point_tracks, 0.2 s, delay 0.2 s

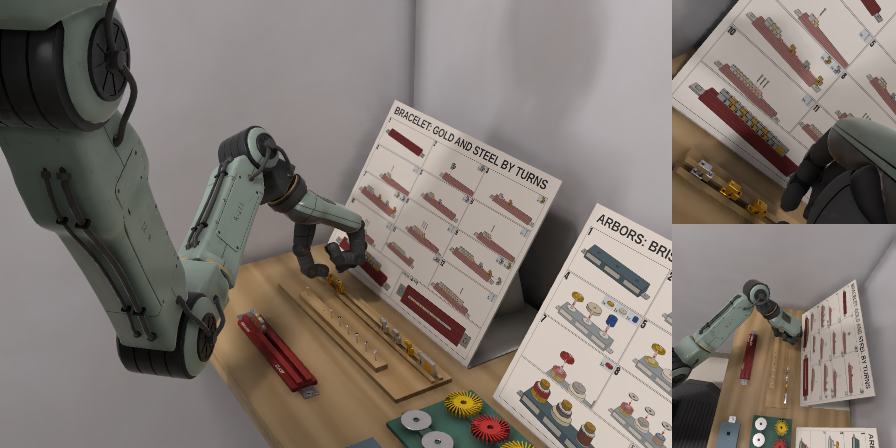R -4 84 1392, 8 94 34, 92 -20 34, 3, tips 22 40 129, 24 72 131, 8 52 89, -14 49 79. Camera 756, -2 -89 -45
0: (326.4, 204.7, 1.351)
1: (326.2, 276.3, 1.388)
2: (339.1, 273.2, 1.396)
3: (0.022, 0.040, 0.129)
4: (0.024, 0.072, 0.131)
5: (0.008, 0.052, 0.089)
6: (-0.014, 0.049, 0.079)

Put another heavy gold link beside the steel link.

0: (335.7, 206.2, 1.369)
1: (335.9, 277.1, 1.404)
2: (348.3, 274.0, 1.412)
3: (0.022, 0.041, 0.129)
